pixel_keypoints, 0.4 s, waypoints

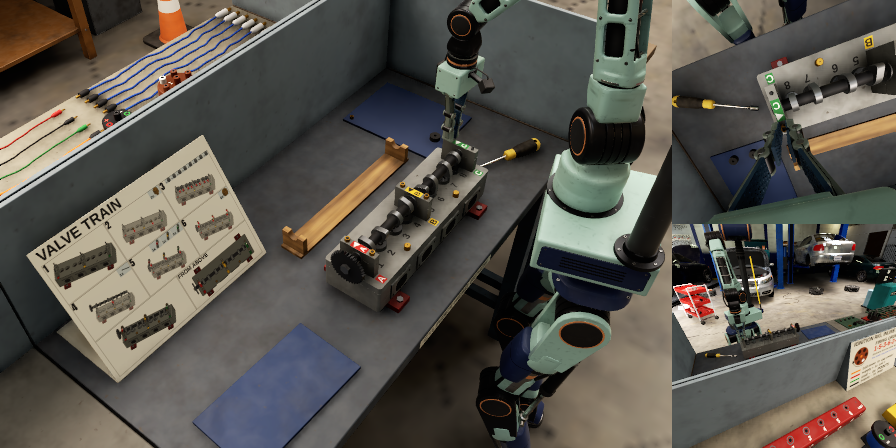R 264 -213 1555, 0 71 71, -66 53 -53, 9. Base. Camera 1140, 0 -70 -72

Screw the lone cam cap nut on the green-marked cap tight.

R620294500618360495609360506 B500500500
